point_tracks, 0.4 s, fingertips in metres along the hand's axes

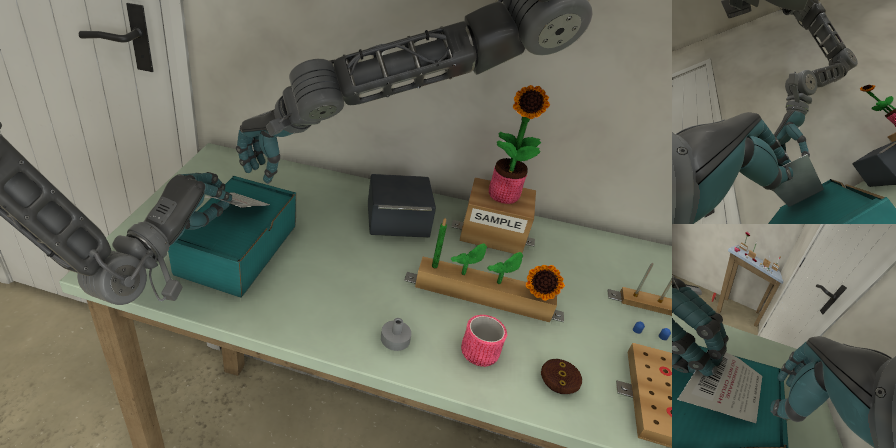R -139 -97 996, -12 77 63, -73 -49 47, 29, tips 15 25 125, 21 69 125, 4 69 125, -13 70 122. L -186 -42 917, 49 -12 86, -23 94 26, 0, tips 14 -38 124, 18 -48 125, 4 -49 123, -12 -48 120. Base. Camera 1452, 5 -79 -61
0: (260.1, 109.6, 0.921)
1: (267.2, 175.6, 0.985)
2: (248.9, 163.4, 1.008)
3 thumb: (0.015, 0.025, 0.125)
4 index: (0.021, 0.069, 0.125)
5 middle: (0.004, 0.069, 0.125)
6 ring: (-0.013, 0.070, 0.122)
10: (169.3, 204.2, 0.814)
11: (222.2, 203.1, 0.920)
12: (224.3, 191.7, 0.915)
13 thumb: (0.014, -0.038, 0.124)
14 index: (0.018, -0.048, 0.125)
15 middle: (0.004, -0.049, 0.123)
16 ring: (-0.012, -0.048, 0.120)
base: (0.000, 0.000, 0.000)

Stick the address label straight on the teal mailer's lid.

0: (249.8, 135.5, 0.923)
1: (257.5, 199.7, 0.987)
2: (239.5, 186.8, 1.010)
5 middle: (0.004, 0.070, 0.126)
10: (167.4, 215.3, 0.817)
11: (220.3, 213.0, 0.923)
12: (222.4, 201.7, 0.918)
13 thumb: (0.015, -0.051, 0.120)
14 index: (0.020, -0.038, 0.120)
15 middle: (0.005, -0.044, 0.121)
